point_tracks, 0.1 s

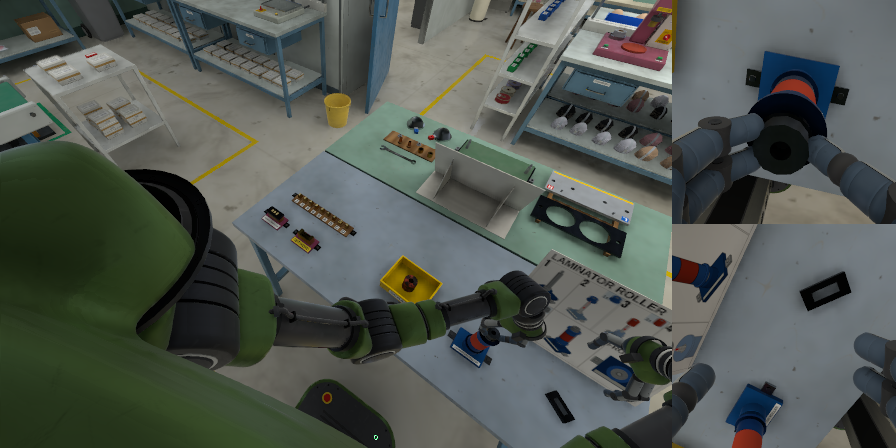R 649 349 666, 0 58 81, -7 81 -58, 86, tips 0 -52 146, 12 51 147, -12 51 147. L 439 303 764, -8 53 85, 82 52 -24, 25, tips 0 21 145, 12 -21 146, -12 -20 146. Base. Camera 1826, 0 -59 -81
0: (649.7, 358.2, 0.568)
1: (593.2, 344.0, 0.697)
2: (615.3, 393.1, 0.635)
3: (0.000, -0.052, 0.146)
4: (0.012, 0.051, 0.147)
5: (-0.012, 0.051, 0.147)
10: (522.0, 322.8, 0.662)
11: (501.3, 337.3, 0.758)
12: (485.8, 327.5, 0.769)
13: (0.000, 0.021, 0.145)
14: (0.012, -0.021, 0.146)
15: (-0.012, -0.020, 0.146)
base: (0.000, 0.000, 0.000)

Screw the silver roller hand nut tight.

0: (649.4, 358.0, 0.568)
1: (592.9, 343.8, 0.697)
2: (615.1, 393.1, 0.635)
3: (0.000, -0.051, 0.146)
5: (-0.012, 0.052, 0.147)
10: (519.3, 324.1, 0.660)
11: (496.2, 337.7, 0.757)
12: (490.3, 326.7, 0.771)
13: (0.000, -0.002, 0.135)
14: (0.012, -0.005, 0.140)
15: (-0.012, -0.004, 0.140)
